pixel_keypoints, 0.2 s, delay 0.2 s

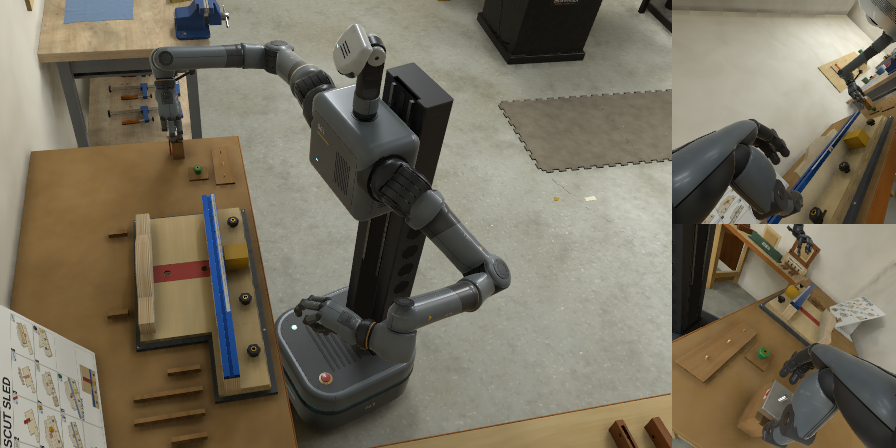R -508 -296 2100, -10 66 74, 22 74 -63, 64, tips 17 7 124, 27 87 125, 6 88 125, -13 40 67. L -55 218 1515, -66 27 70, 62 72 31, 49, tips 17 -14 123, 27 -79 124, 6 -79 124, -13 -40 67. Base. Camera 1454, 8 -69 -72

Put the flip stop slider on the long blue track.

R337316502339350500341373503t500502500i500497500m500497500r500500500 L510627500486657501465624499t500500500i500501500m500500500r500500500 B500500500
